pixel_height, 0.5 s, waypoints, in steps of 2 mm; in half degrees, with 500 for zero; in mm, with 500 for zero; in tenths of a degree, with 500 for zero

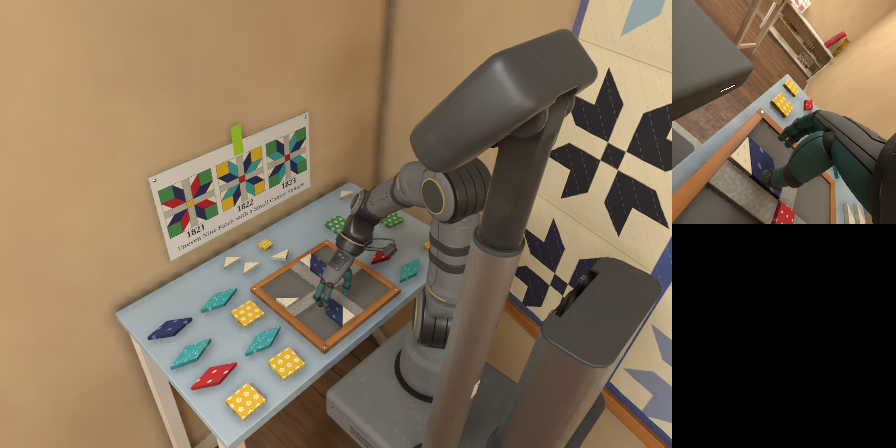R 10 807 745, 0 100 0, -73 0 -69, 45, tips 12 10 105, 18 68 106, 3 68 105. Base. Camera 1691, 1 63 78, 100 -1 0

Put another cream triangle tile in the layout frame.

R335298443500499500499t500500500i500499500m500500500 B431562502
